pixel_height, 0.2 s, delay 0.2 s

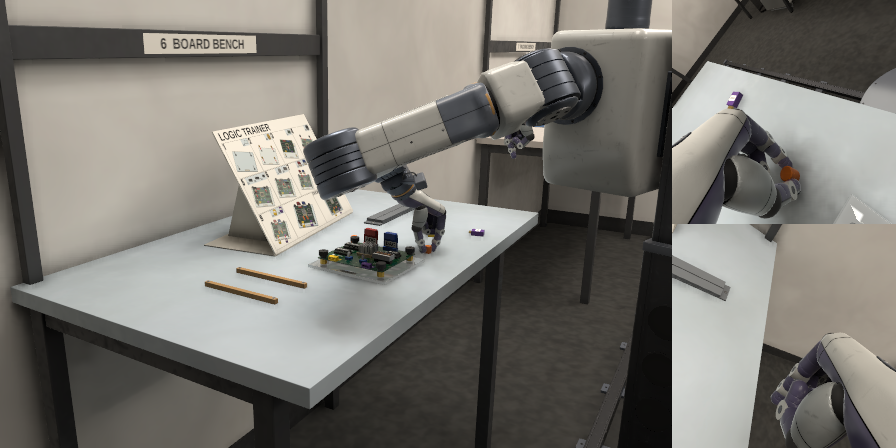R 479 269 1667, 0 100 0, -64 0 77, 0, tips 21 44 80, 17 48 125, 6 44 74, -10 40 66, -23 39 60. L 200 416 1312, 0 100 -1, -89 0 -47, 2, tips 15 -35 124, 16 -60 126, 6 -44 69, -10 -40 61, -21 -40 56. Base. Camera 433, 0 27 96, 100 0 0

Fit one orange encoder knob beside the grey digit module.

R514153164t500500500i499500500m500500500r500500501l500500500 L427245019500500500498t502488497i502512496m500500495r500499495l500499497 B500500500
